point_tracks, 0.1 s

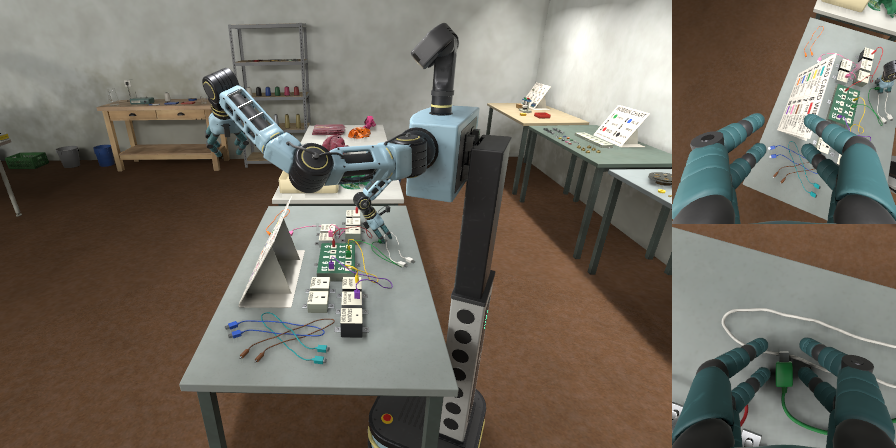R 224 58 1882, 50 71 49, 27 41 -87, 32, tips 19 -24 131, 19 24 131, -19 24 131, -19 -24 131. L -313 -222 1181, -15 53 84, 95 -15 26, 40, tips 19 28 131, 19 -28 131, -19 -28 131, -19 28 131. Base. Camera 888, -2 -90 -43
0: (371.6, 216.9, 1.823)
1: (381.4, 233.2, 1.904)
2: (385.7, 238.1, 1.859)
3: (0.019, -0.024, 0.131)
4: (0.019, 0.024, 0.131)
5: (-0.019, 0.024, 0.131)
6: (-0.019, -0.024, 0.131)
10: (223.5, 115.2, 1.080)
11: (237.5, 145.2, 1.188)
12: (216.2, 147.3, 1.173)
13: (0.019, 0.028, 0.131)
14: (0.019, -0.028, 0.131)
15: (-0.019, -0.028, 0.131)
16: (-0.019, 0.028, 0.131)
base: (0.000, 0.000, 0.000)

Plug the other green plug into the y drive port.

0: (371.7, 217.9, 1.825)
1: (381.3, 234.1, 1.907)
2: (385.6, 239.0, 1.862)
3: (0.019, -0.024, 0.132)
5: (-0.019, 0.025, 0.131)
